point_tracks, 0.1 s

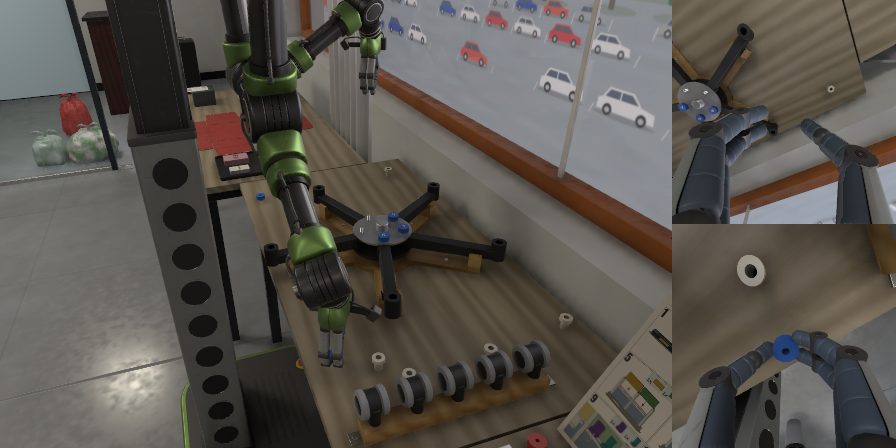R 1 245 951, 3 86 51, -22 50 -84, 19, tips 0 -18 145, 12 17 146, -12 19 147. L 100 -393 1423, 3 86 50, 30 -49 82, 36, tips 0 27 146, 12 -26 146, -12 -26 147. Base. Camera 740, -3 -86 -50
0: (333.6, 302.2, 0.890)
1: (337.6, 344.2, 0.967)
2: (333.2, 358.9, 0.934)
3: (0.000, -0.018, 0.145)
4: (0.012, 0.017, 0.146)
5: (-0.012, 0.019, 0.147)
10: (370.2, 41.3, 1.362)
11: (372.2, 82.8, 1.446)
12: (367.6, 87.9, 1.400)
13: (0.000, 0.027, 0.146)
14: (0.012, -0.026, 0.146)
15: (-0.012, -0.026, 0.147)
base: (0.000, 0.000, 0.000)

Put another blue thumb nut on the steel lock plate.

0: (333.4, 299.5, 0.887)
1: (336.6, 344.6, 0.958)
2: (333.9, 353.6, 0.938)
3: (0.000, -0.008, 0.141)
4: (0.012, 0.009, 0.143)
5: (-0.012, 0.009, 0.144)
10: (370.2, 41.3, 1.363)
11: (372.2, 82.8, 1.446)
12: (367.6, 87.9, 1.400)
13: (0.000, 0.028, 0.145)
